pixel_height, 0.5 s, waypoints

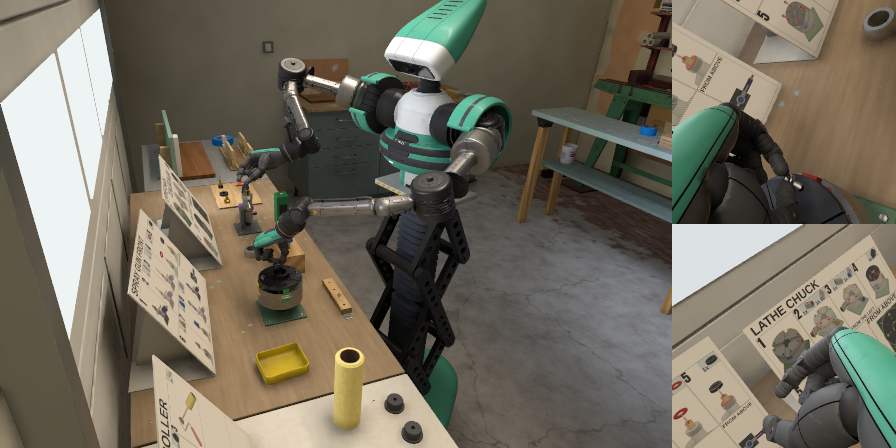R -254 509 1288, -51 57 -64, -78 0 62, 7, tips 15 31 125, 16 63 125, 6 43 74, -10 40 66, -22 39 59. L -162 705 1140, 1 100 -1, 92 -1 -40, 0, tips 17 -35 106, 19 -55 109, 6 -43 70, -10 -40 62, -21 -40 56. Base. Camera 832, 1 45 89, 100 -3 0

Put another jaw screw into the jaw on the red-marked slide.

R243178323501500500499t501500500i500500500m500500500r500500500l500500500 L271264123500500500500t500498499i500503498m500500500r500500500l500500500 B500500500
